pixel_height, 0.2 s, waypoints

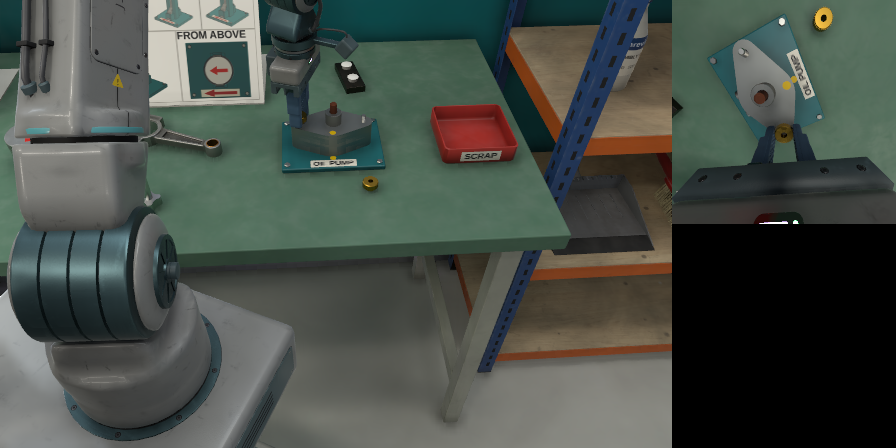R -61 552 781, 0 100 0, -28 1 -96, 24. Base. Camera 625, 0 73 69, 100 0 0

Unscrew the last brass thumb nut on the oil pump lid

R299114073500443500476 B500500500
